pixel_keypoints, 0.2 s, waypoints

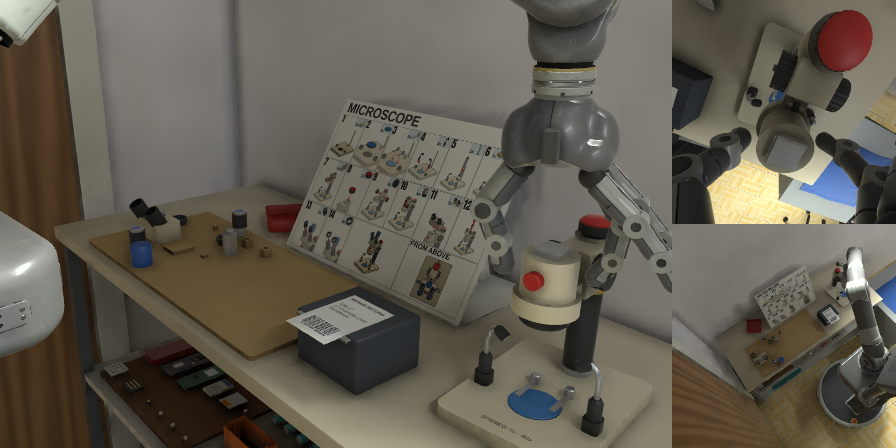R 228 40 722, 3 95 31, 91 11 -41, 72, tips 0 -49 175, 30 120 161, 0 47 178, -30 119 161. Base. Camera 473, 1 -94 -34

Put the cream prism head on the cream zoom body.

R720343487666505490761519487t500499500i500504497m500500500r500505496 B500500500
